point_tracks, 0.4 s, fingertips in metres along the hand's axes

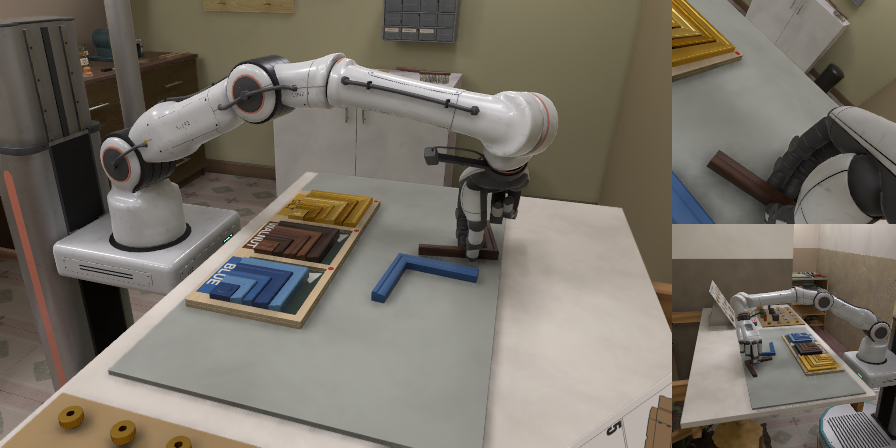R 244 40 967, 0 91 42, 12 -42 90, 13, tips 21 49 176, 33 84 178, 9 84 177, -14 58 83, -30 58 75. Base. Camera 472, 0 -91 -42
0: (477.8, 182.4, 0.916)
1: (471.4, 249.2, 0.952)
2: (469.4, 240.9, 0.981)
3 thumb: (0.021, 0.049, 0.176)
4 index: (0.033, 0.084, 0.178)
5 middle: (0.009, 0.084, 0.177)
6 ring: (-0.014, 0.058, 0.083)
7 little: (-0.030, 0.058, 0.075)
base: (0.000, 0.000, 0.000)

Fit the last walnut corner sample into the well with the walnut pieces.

0: (480.8, 161.2, 0.900)
1: (473.8, 228.3, 0.941)
2: (472.6, 223.6, 0.959)
3 thumb: (0.023, 0.072, 0.168)
4 index: (0.032, 0.072, 0.174)
5 middle: (0.008, 0.073, 0.173)
6 ring: (-0.014, 0.060, 0.079)
7 little: (-0.031, 0.059, 0.073)
